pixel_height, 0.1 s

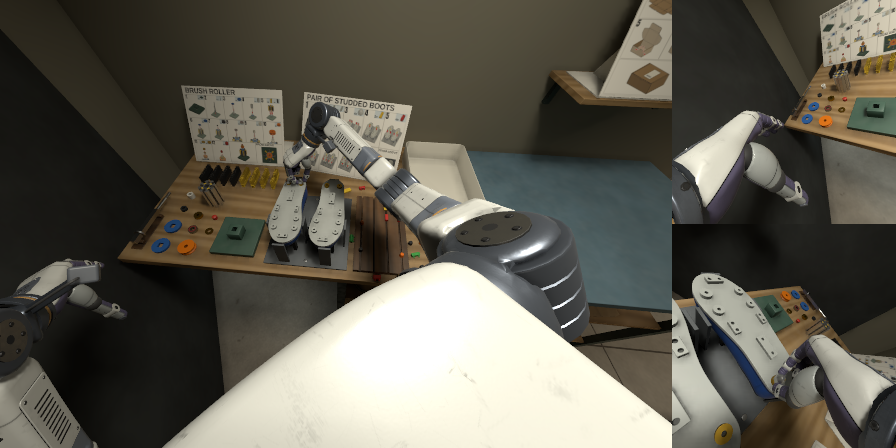R -124 539 574, 1 100 0, -95 1 -32, 4, tips 15 32 124, 16 59 125, 7 44 73, -10 40 66, -22 39 59. L -436 419 146, -4 98 20, 69 18 -70, 96, tips 15 12 123, 21 -106 124, 4 -106 125, -13 -107 122, -28 -104 102. Base. Head -40 54. Camera 672, 0 81 58, 100 0 0

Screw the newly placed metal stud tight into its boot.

R299179131501555500496t501513496i501491496m500500497r500500497l501500497 L105289253500500500500 B500500500
